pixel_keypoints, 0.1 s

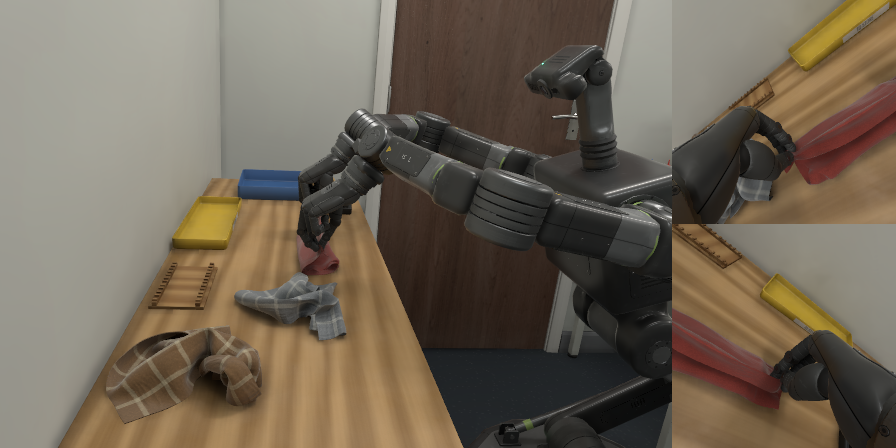R -51 -27 1244, -6 96 28, -100 -4 -7, 0, tips 16 57 117, 25 45 123, 5 39 119, -10 44 56, -22 42 51. L -31 39 1050, -6 93 36, 100 4 7, 0, tips 16 -44 123, 24 -54 125, 9 -55 125, -10 -43 56, -22 -42 51. Base. Camera 1231, 6 -95 -32

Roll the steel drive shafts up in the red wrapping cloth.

R484409502486486502477485502t503513491i494490495m500497498r500500500l500500500 L492444502493532502483532502t504471484i496515493m496514492r500500500l500500500 B500500500
